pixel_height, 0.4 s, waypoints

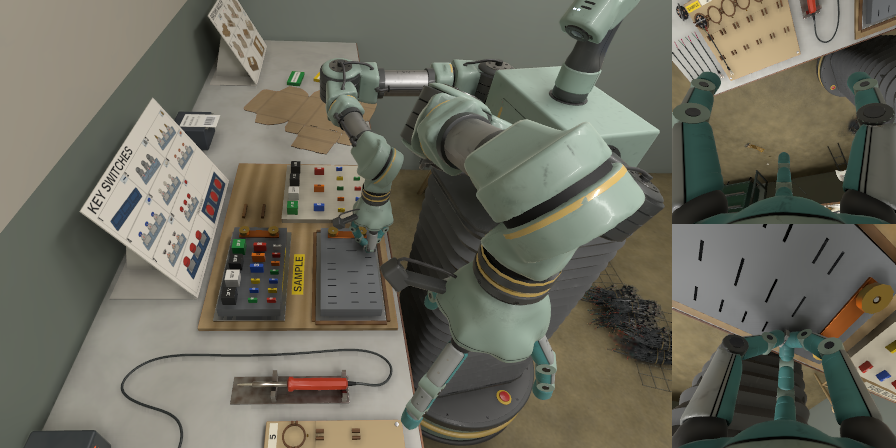R 102 698 645, 0 100 -1, -2 1 100, 0, tips 0 -7 144, 5 7 143, -4 7 144. L 149 400 202, 0 100 0, -21 0 98, 142, tips 0 82 147, 71 -41 147, -71 -41 147. Base. Camera 754, 3 70 72, 100 -4 0

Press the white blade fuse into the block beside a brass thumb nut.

R367244059501500499550t500533472i464475455m537474454 L459364353500500500500 B500500500
